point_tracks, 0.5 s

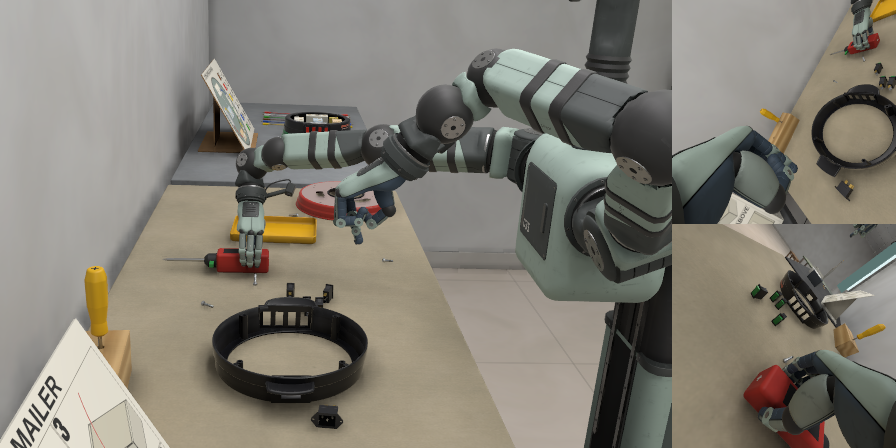R -169 71 1543, -5 94 33, 6 34 -94, 37, tips 13 14 104, 17 64 105, 3 64 105, -10 65 102. L 31 18 979, -5 94 33, 97 12 -19, 0, tips 18 -38 67, 14 -40 105, 5 -37 62, -9 -34 56. Base. Camera 611, 5 -94 -33
0: (255.1, 202.2, 1.502)
1: (255.0, 251.6, 1.570)
2: (253.8, 262.0, 1.516)
3: (0.013, 0.014, 0.104)
4: (0.017, 0.064, 0.105)
5: (0.003, 0.064, 0.105)
6: (-0.010, 0.065, 0.102)
10: (364.2, 148.1, 0.940)
11: (365.7, 237.2, 0.977)
12: (351.0, 235.4, 0.981)
13: (0.018, -0.038, 0.067)
14: (0.014, -0.040, 0.105)
15: (0.005, -0.037, 0.062)
16: (-0.009, -0.034, 0.056)
base: (0.000, 0.000, 0.000)

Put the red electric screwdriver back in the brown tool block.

0: (257.0, 181.6, 1.488)
1: (250.4, 233.1, 1.547)
2: (249.1, 240.3, 1.507)
3: (0.014, 0.030, 0.101)
4: (0.017, 0.055, 0.104)
5: (0.004, 0.059, 0.104)
6: (-0.010, 0.063, 0.102)
10: (364.3, 147.9, 0.940)
11: (365.9, 237.1, 0.978)
12: (351.1, 235.2, 0.981)
13: (0.018, -0.038, 0.068)
